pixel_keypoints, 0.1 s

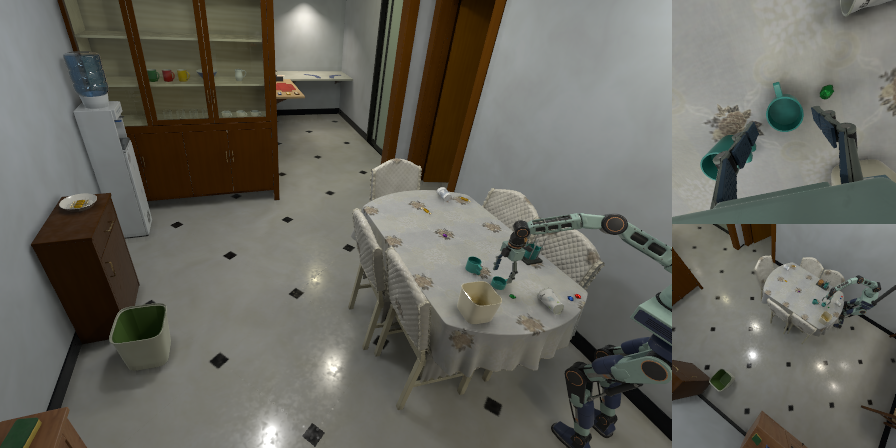R 865 259 1845, -6 83 55, 29 54 -79, 94. Base. Camera 2031, 6 -83 -55

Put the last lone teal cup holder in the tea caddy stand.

R672547501657562501672585501 B500500500
